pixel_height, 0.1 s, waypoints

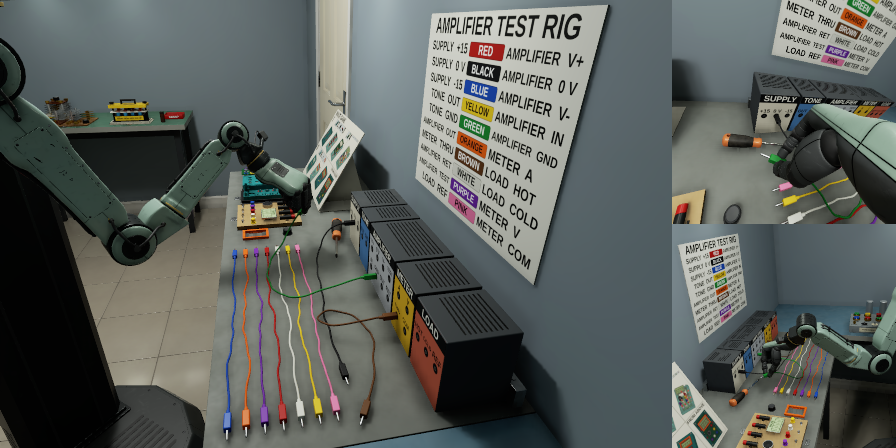R -96 460 1038, 16 95 28, 91 -3 -41, 0, tips 19 44 148, 21 69 150, 8 54 76, -13 52 68. Base. Camera 576, 0 44 90, 100 -1 0

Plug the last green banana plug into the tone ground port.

R299208129502519497501t502518494i503481493m500500500r500500500 B500500500
